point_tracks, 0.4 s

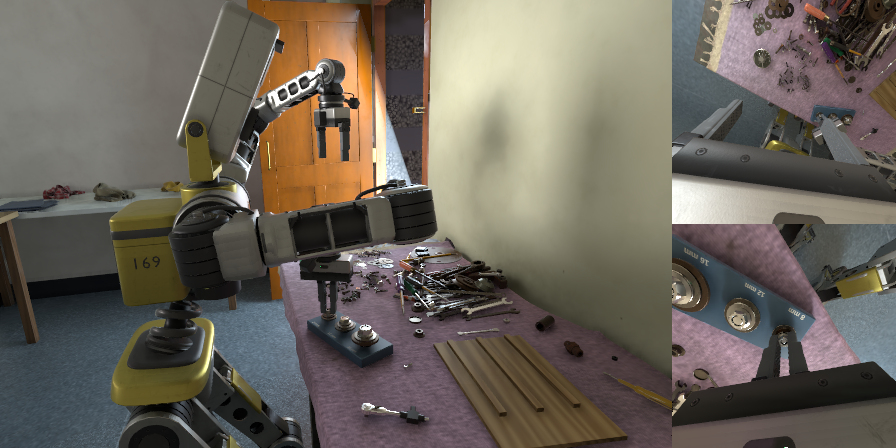R -17 189 940, 3 97 25, -98 -2 21, 12. L -8 -184 1100, 3 97 25, 50 20 -84, 110. Base. Camera 472, -4 -97 -25
0: (325.4, 256.2, 0.909)
1: (334.4, 306.6, 0.936)
2: (320.8, 305.7, 0.943)
10: (330.5, 107.3, 1.070)
11: (344.7, 155.7, 1.045)
12: (320.6, 152.6, 1.155)
base: (0.000, 0.000, 0.000)

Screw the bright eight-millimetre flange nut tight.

0: (325.2, 256.2, 0.909)
1: (329.5, 307.8, 0.931)
2: (325.5, 304.4, 0.948)
10: (330.6, 107.3, 1.070)
11: (344.8, 155.6, 1.046)
12: (320.7, 152.6, 1.155)
